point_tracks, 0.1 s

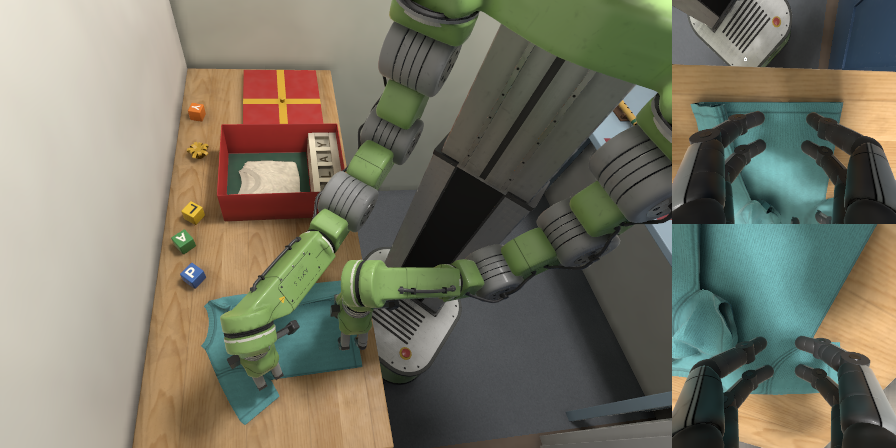R -164 297 812, -10 53 84, 55 74 -39, 30, tips 19 -26 145, 18 20 144, -18 20 144, -18 -20 144. L 26 233 863, -10 52 85, 12 85 -51, 45, tips 18 32 146, 18 -30 146, -18 -29 146, -18 29 146. Base. Camera 894, 10 -53 -84
0: (254.4, 347.5, 0.711)
1: (253.3, 351.3, 0.822)
2: (264.2, 371.8, 0.802)
3: (0.019, -0.026, 0.145)
4: (0.018, 0.020, 0.144)
5: (-0.018, 0.020, 0.144)
6: (-0.018, -0.020, 0.144)
10: (353.9, 307.8, 0.761)
11: (348.5, 339.8, 0.846)
12: (344.6, 311.4, 0.879)
13: (0.018, 0.032, 0.146)
14: (0.018, -0.030, 0.146)
15: (-0.018, -0.029, 0.146)
16: (-0.018, 0.029, 0.146)
base: (0.000, 0.000, 0.000)

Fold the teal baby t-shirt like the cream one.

0: (252.8, 357.4, 0.697)
1: (249.6, 356.8, 0.812)
2: (265.3, 384.9, 0.785)
3: (0.019, -0.032, 0.147)
4: (0.018, 0.032, 0.147)
5: (-0.018, 0.032, 0.147)
6: (-0.018, -0.032, 0.147)
10: (355.3, 315.5, 0.753)
11: (349.8, 347.8, 0.837)
12: (345.7, 318.2, 0.872)
13: (0.018, 0.032, 0.147)
14: (0.018, -0.031, 0.146)
15: (-0.018, -0.032, 0.146)
16: (-0.018, 0.032, 0.146)
